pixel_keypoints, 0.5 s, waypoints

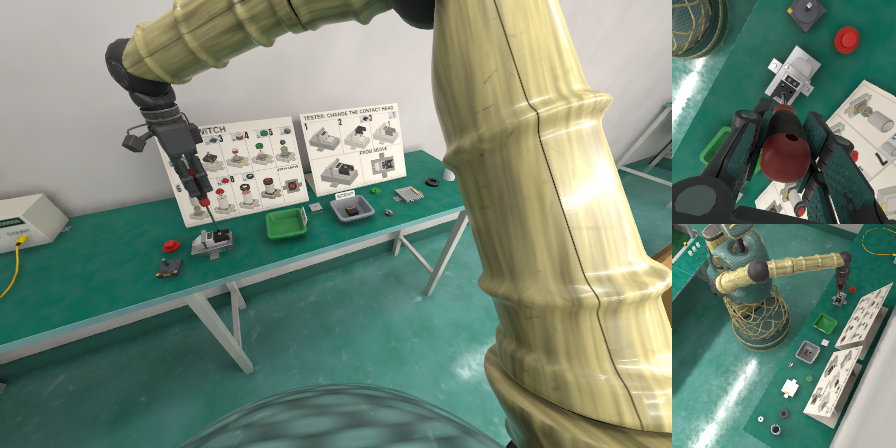R -340 -98 546, 0 74 67, -66 -50 56, 31. Head -6 41. Camera 497, 0 -75 -66

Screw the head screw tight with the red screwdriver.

R337367511359444520365438494 E501500
